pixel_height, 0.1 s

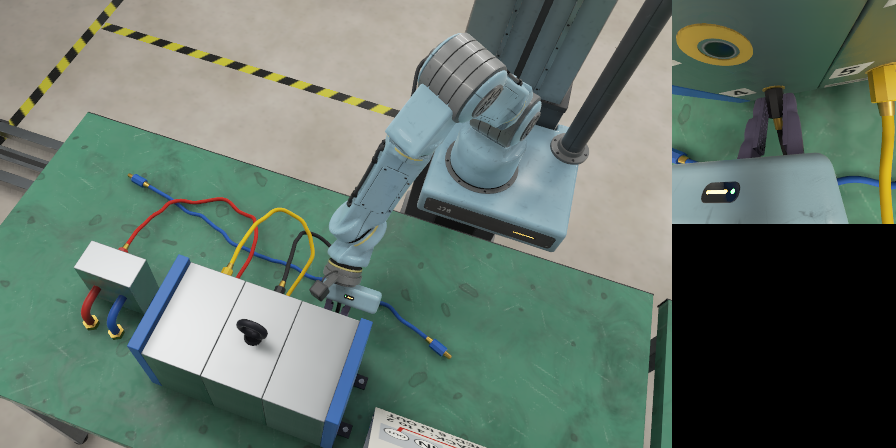R 44 1014 403, -24 66 -71, -94 1 33, 17. Base. Camera 1069, 5 85 52, 100 -6 0

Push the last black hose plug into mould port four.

R326324055500500500515 B500500500
